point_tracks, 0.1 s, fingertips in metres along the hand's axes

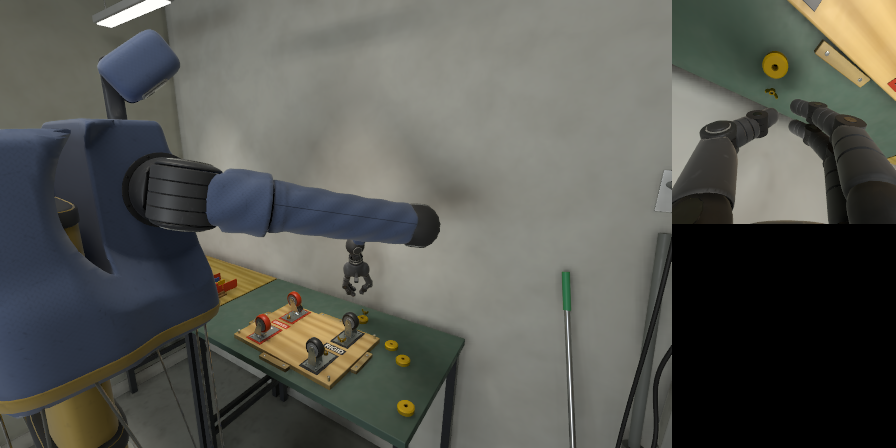R 96 297 1510, 7 80 59, -99 0 13, 14, tips 0 -19 177, 15 17 178, -15 17 178. Base. Camera 826, -1 -97 -26
0: (355.5, 270.1, 1.439)
1: (360.2, 289.5, 1.508)
2: (352.7, 289.3, 1.513)
3 thumb: (0.000, -0.019, 0.177)
4 index: (0.015, 0.017, 0.178)
5 middle: (-0.015, 0.017, 0.178)
base: (0.000, 0.000, 0.000)

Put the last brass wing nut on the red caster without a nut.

0: (358.9, 267.2, 1.487)
1: (362.6, 288.9, 1.542)
2: (355.3, 288.9, 1.543)
3 thumb: (0.000, -0.018, 0.177)
4 index: (0.015, 0.018, 0.178)
5 middle: (-0.015, 0.018, 0.179)
